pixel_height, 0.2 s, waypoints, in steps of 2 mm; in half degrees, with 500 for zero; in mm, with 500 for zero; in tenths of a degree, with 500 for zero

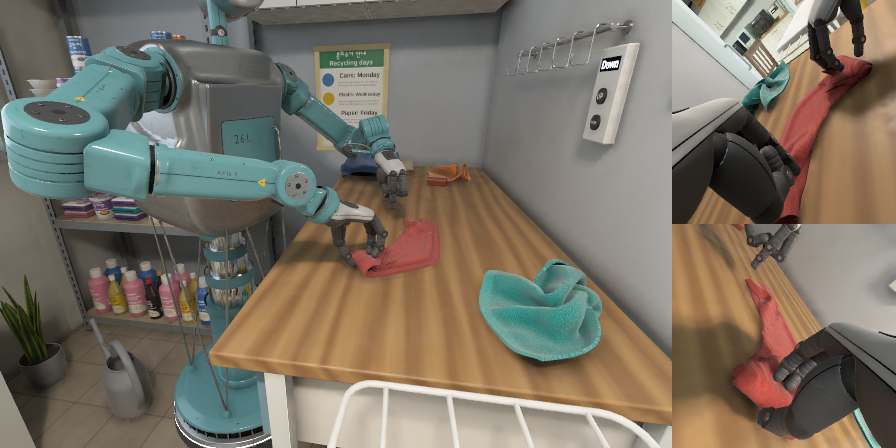R 44 294 602, 20 97 11, 85 -22 48, 32, tips 15 24 125, 21 70 125, 4 70 125. L 137 260 814, 7 98 -20, -36 21 91, 0, tips 21 -44 80, 18 -48 125, 6 -44 75. Base. Camera 1163, -1 36 93, 100 2 0

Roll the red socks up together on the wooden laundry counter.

R360257430500500500501t500500500i500500500m500500500 L392204451t500500500i500500500m500500500 B500500500
